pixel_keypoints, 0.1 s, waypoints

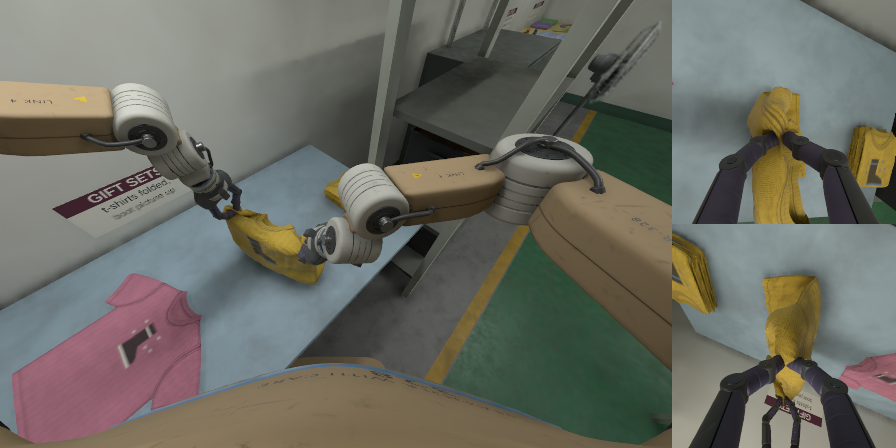R -69 48 538, -39 10 92, -47 84 -29, 0, tips 0 -6 147, 0 10 148. L -276 -41 606, -2 32 95, 46 -83 30, 0, tips 0 5 146, 0 -11 148. Base. Head 0 52. Camera 685, 0 -61 -79

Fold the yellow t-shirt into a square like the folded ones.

R484542507470536506465547506t500528482i500459472 L373459508398482508393494504t500474483i500542472 B500500500
